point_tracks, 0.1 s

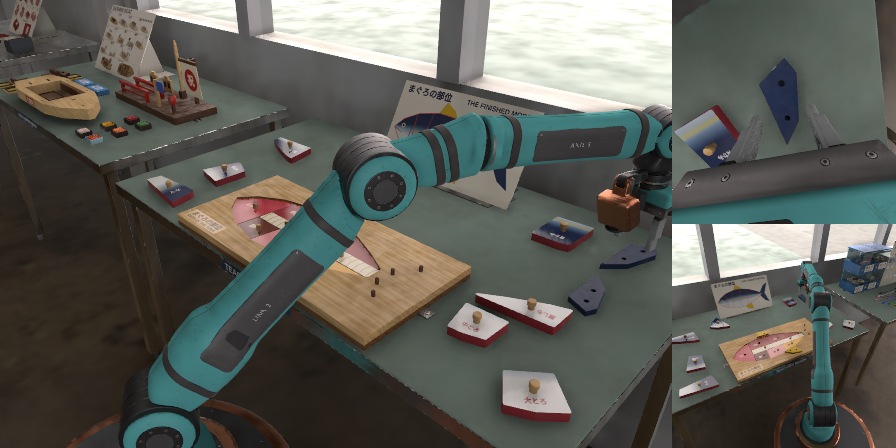R 601 27 1148, 3 87 49, 51 41 -75, 58. Base. Camera 663, -3 -87 -49
0: (648.6, 182.4, 1.088)
1: (616.9, 228.4, 1.177)
2: (652.0, 245.0, 1.118)
base: (0.000, 0.000, 0.000)

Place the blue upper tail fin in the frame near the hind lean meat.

0: (644.7, 196.0, 1.104)
1: (613.8, 240.4, 1.192)
2: (648.2, 257.4, 1.134)
